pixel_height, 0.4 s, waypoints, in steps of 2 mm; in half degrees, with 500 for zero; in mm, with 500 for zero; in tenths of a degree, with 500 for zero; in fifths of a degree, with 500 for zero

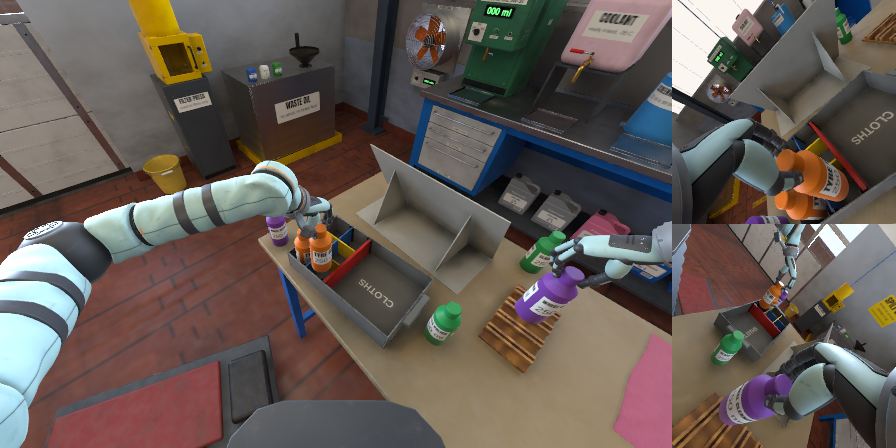R 404 381 237, 0 100 0, -73 0 68, 22, tips 13 22 104, 18 56 105, 3 56 105. L -38 439 397, 0 100 0, -62 0 -79, 22, tips 13 -22 104, 18 -57 105, 3 -56 105. Base. Head 0 45. Camera 1502, 0 72 69, 100 0 0

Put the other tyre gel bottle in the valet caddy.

R571275561500499500485t503523492i499483494m501491497 L319232527500500500486t503474490i499518494m501507497 B500500500
